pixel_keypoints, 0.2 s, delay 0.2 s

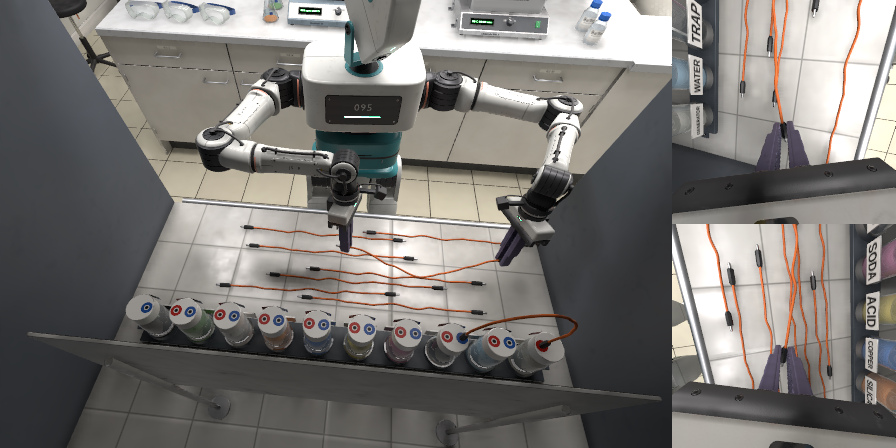R 28 58 955, 3 72 69, -34 66 -67, 11. L 451 94 935, -7 72 69, -18 -69 70, 11. Base. Camera 907, 1 -55 -83

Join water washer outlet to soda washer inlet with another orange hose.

R501484469509539446505546453 L689507470664560447670567454 B500500500
